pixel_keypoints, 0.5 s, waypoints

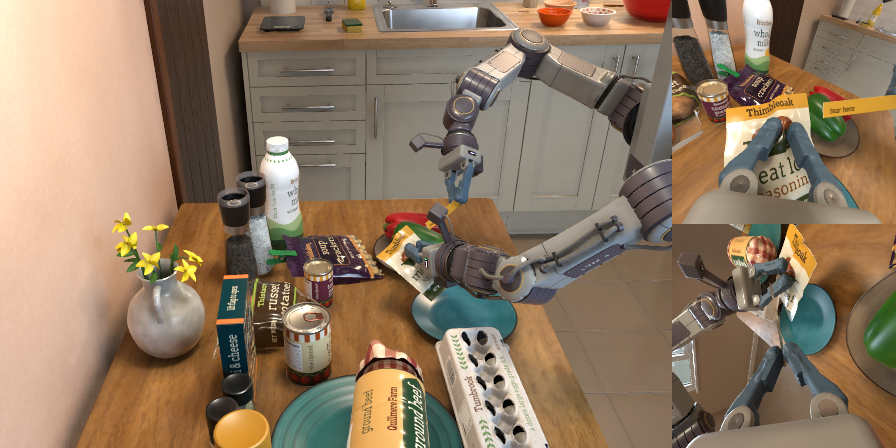R 224 -48 1155, -10 92 -38, -46 30 84, 0. L 141 45 1097, -48 -14 87, 87 -21 45, 7. Base. Camera 725, -2 -86 -50

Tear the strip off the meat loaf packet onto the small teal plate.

R655464485649549483642553483 L603551512557548504544559497 B499500500
